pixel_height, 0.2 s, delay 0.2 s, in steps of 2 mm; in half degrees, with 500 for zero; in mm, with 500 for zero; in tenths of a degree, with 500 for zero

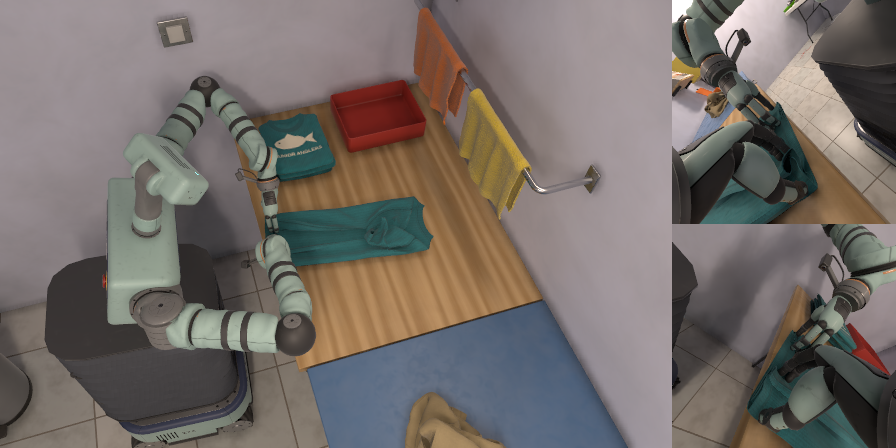R -182 1451 905, 0 100 0, -5 0 100, 47, tips 12 9 104, 18 69 106, 3 69 105. L -198 1450 1025, 0 100 0, -25 0 97, 40, tips 13 -13 104, 18 -65 105, 4 -65 105. Base. Camera 2265, 0 82 57, 100 0 0

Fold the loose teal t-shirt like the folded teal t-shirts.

R273256406500500500487t501513499i499493499m500496499 L270222406500500500488t500488498i500508498m500503499 B500500500
